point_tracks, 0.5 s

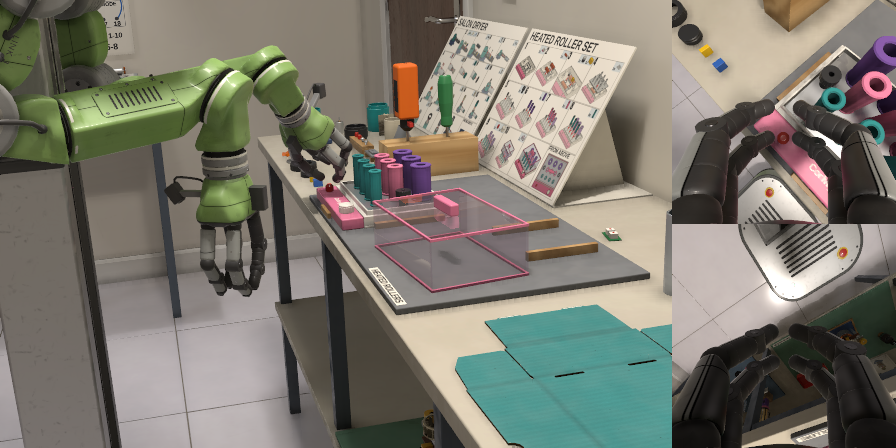R -133 78 1238, 6 95 29, 31 -30 90, 9, tips 18 -12 147, 18 12 146, -18 12 146, -18 -13 147. L -9 -103 1676, 40 55 74, 84 11 -53, 17, tips 18 16 147, 18 -17 147, -18 -17 147, -18 17 147. Base. Camera 1245, -6 -95 -29
0: (227.4, 195.1, 1.203)
1: (231.7, 284.9, 1.225)
2: (240.4, 277.4, 1.251)
3: (0.018, -0.012, 0.147)
4: (0.018, 0.012, 0.146)
5: (-0.018, 0.012, 0.146)
6: (-0.018, -0.013, 0.147)
10: (302.4, 125.0, 1.587)
11: (338.8, 167.3, 1.666)
12: (321.7, 165.7, 1.686)
13: (0.018, 0.016, 0.147)
14: (0.018, -0.017, 0.147)
15: (-0.018, -0.017, 0.147)
16: (-0.018, 0.017, 0.147)
base: (0.000, 0.000, 0.000)

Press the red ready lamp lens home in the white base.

0: (227.3, 195.1, 1.203)
1: (231.7, 285.0, 1.225)
2: (240.3, 277.4, 1.251)
3: (0.018, -0.013, 0.147)
4: (0.018, 0.013, 0.147)
5: (-0.018, 0.012, 0.147)
10: (302.4, 125.1, 1.587)
11: (334.8, 167.0, 1.670)
12: (325.6, 166.1, 1.681)
13: (0.018, 0.004, 0.147)
14: (0.018, -0.008, 0.147)
15: (-0.018, -0.006, 0.147)
16: (-0.018, 0.006, 0.147)
